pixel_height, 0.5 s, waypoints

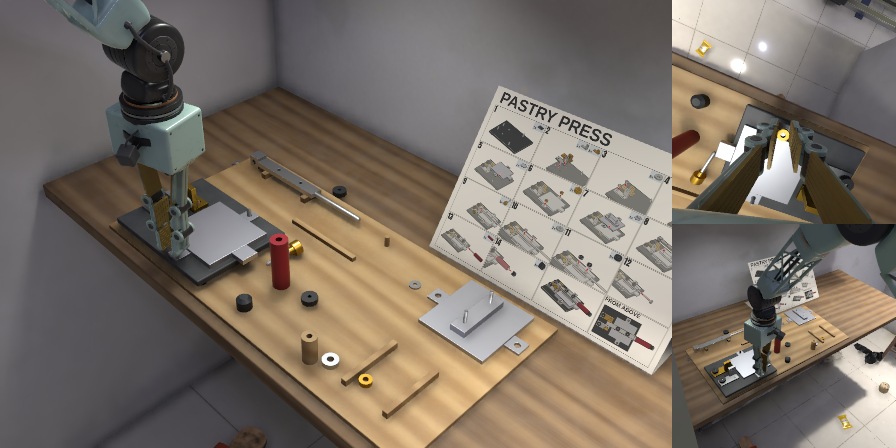R -268 771 992, -1 100 1, -86 -2 51, 18. Base. Camera 844, 0 60 80, 100 0 0

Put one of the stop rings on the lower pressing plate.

R172243060500500500492
